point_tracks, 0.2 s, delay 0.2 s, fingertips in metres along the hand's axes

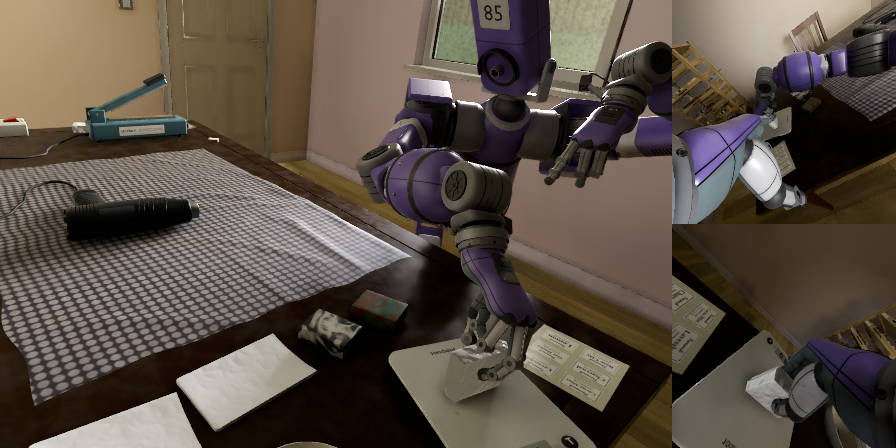R 181 173 564, -34 92 21, 45 35 -82, 20, tips 15 29 124, 24 64 125, 6 64 125, -10 42 56. L 412 -67 773, -9 91 41, 72 -22 66, 67, tips 19 -7 124, 27 -142 99, 5 -35 72, -9 -33 67. Camera 430, 9 -91 -41
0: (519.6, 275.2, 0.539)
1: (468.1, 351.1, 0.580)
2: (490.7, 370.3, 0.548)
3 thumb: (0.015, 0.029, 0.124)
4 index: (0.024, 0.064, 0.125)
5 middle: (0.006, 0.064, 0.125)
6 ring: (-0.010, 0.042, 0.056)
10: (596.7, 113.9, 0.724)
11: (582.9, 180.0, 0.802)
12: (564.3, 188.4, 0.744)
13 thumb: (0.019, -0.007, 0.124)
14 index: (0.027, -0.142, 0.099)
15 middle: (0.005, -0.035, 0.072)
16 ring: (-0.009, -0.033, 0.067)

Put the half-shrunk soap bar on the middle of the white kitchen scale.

0: (519.2, 275.7, 0.539)
1: (466.3, 350.2, 0.583)
2: (492.0, 372.1, 0.546)
3 thumb: (0.015, 0.026, 0.124)
4 index: (0.024, 0.067, 0.125)
5 middle: (0.006, 0.068, 0.125)
6 ring: (-0.010, 0.041, 0.057)
10: (596.5, 113.8, 0.724)
11: (582.8, 180.0, 0.802)
12: (564.1, 188.4, 0.744)
13 thumb: (0.019, -0.006, 0.124)
14 index: (0.026, -0.143, 0.097)
15 middle: (0.005, -0.035, 0.073)
16 ring: (-0.010, -0.033, 0.067)
